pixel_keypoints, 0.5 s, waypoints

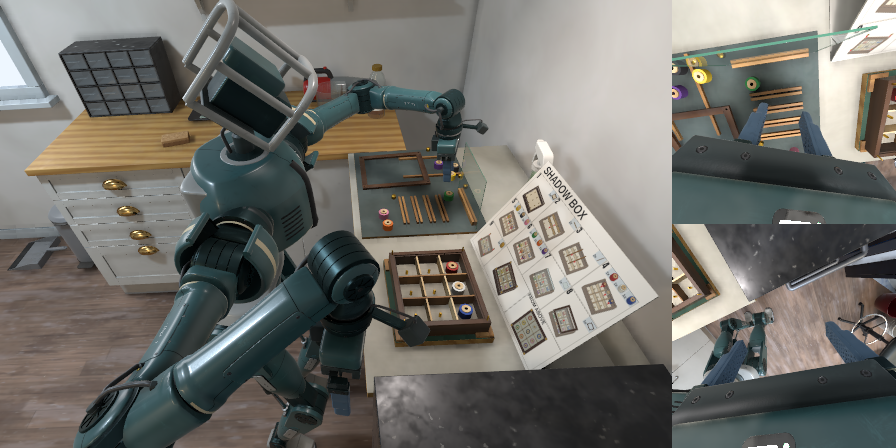R 19 199 562, 5 74 67, -17 67 -72, 110. L 325 -149 1148, 17 75 64, -34 65 -68, 45. Base. Camera 834, -5 -74 -67

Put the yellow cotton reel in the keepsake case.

R509634500 L624330612615389610621375604 B500500500
